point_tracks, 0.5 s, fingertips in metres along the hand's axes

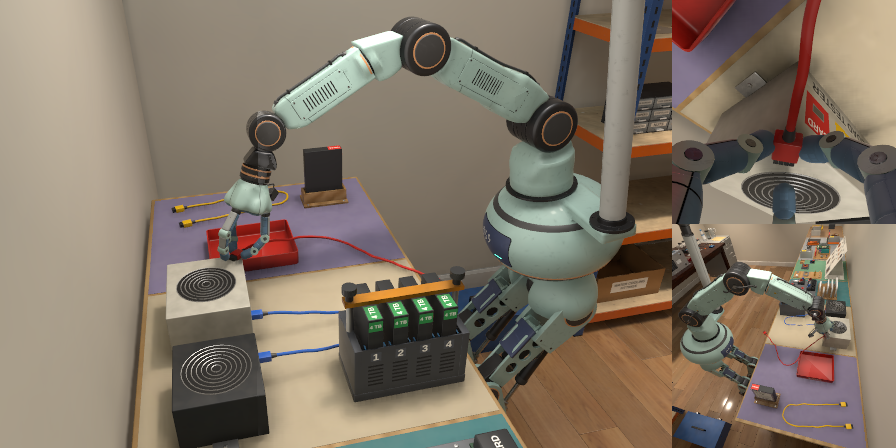R -202 54 1212, -26 94 23, 56 34 -75, 32, tips 0 -15 146, 12 13 144, -34 20 146. Base. Camera 757, -2 -87 -49
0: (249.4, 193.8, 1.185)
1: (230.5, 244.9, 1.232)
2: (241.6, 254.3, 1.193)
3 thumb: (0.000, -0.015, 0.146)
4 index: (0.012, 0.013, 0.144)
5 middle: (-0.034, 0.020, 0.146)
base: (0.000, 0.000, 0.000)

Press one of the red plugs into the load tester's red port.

0: (250.8, 196.9, 1.190)
1: (232.6, 248.9, 1.230)
2: (240.9, 256.0, 1.201)
3 thumb: (0.000, -0.020, 0.147)
4 index: (0.007, 0.003, 0.141)
5 middle: (-0.035, 0.020, 0.146)
